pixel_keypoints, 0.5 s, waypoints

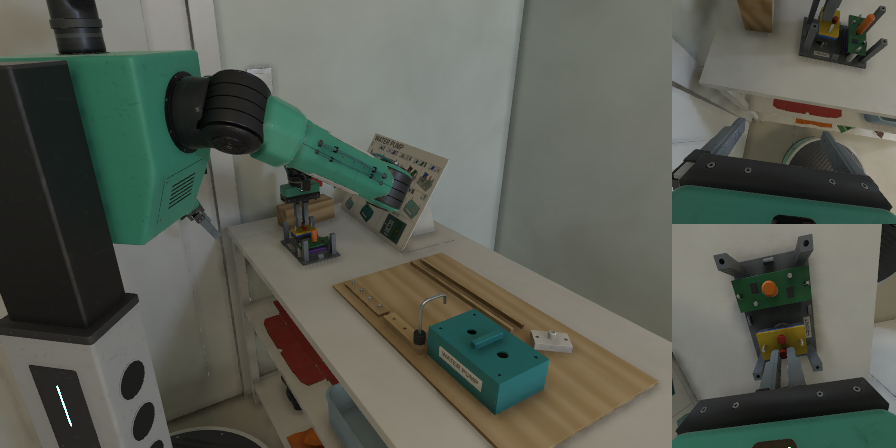R -105 -8 1372, 3 92 39, -89 20 -41, 10. L -364 8 1302, 49 67 56, 46 34 -82, 110. Base. Camera 610, -3 -92 -40

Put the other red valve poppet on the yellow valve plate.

R463444503468498502462500505 L347460500 B500500500
